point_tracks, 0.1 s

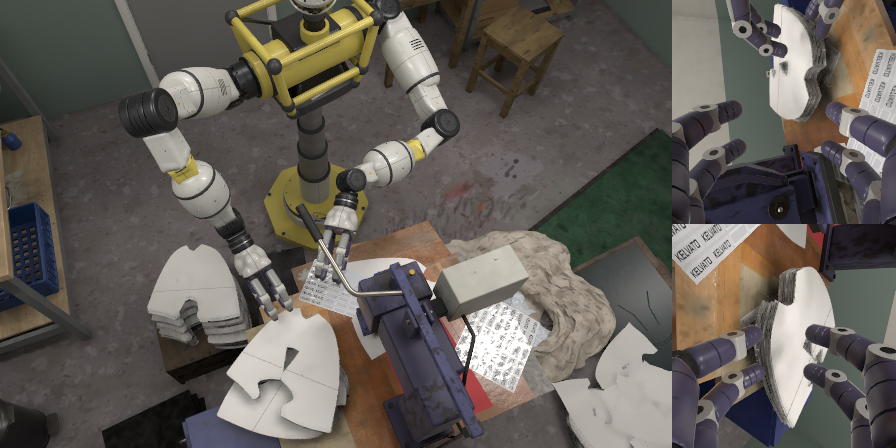R -199 291 1760, 48 87 12, 30 -3 -95, 56, tips 29 -41 234, 29 41 234, -29 40 234, -29 -40 234. L -22 173 1745, -22 96 -15, 8 17 98, 109, tips 30 67 234, 29 -67 235, -29 -67 235, -29 67 234. Camera 2559, 0 -48 -88
0: (260.1, 277.5, 1.745)
1: (275.3, 305.9, 1.796)
2: (279.5, 308.8, 1.724)
3: (0.029, -0.041, 0.234)
4: (0.029, 0.041, 0.234)
5: (-0.029, 0.040, 0.234)
6: (-0.029, -0.040, 0.234)
10: (336.3, 239.8, 1.764)
11: (330.1, 275.1, 1.809)
12: (326.6, 272.2, 1.682)
13: (0.030, 0.067, 0.234)
14: (0.029, -0.067, 0.235)
15: (-0.029, -0.067, 0.235)
16: (-0.029, 0.067, 0.234)

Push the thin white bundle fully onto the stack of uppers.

0: (266.6, 278.5, 1.741)
1: (280.9, 307.2, 1.793)
2: (285.1, 310.5, 1.720)
10: (337.4, 234.7, 1.759)
11: (331.3, 270.2, 1.805)
12: (327.8, 267.1, 1.677)
14: (0.029, -0.068, 0.235)
15: (-0.029, -0.068, 0.235)
16: (-0.029, 0.068, 0.234)
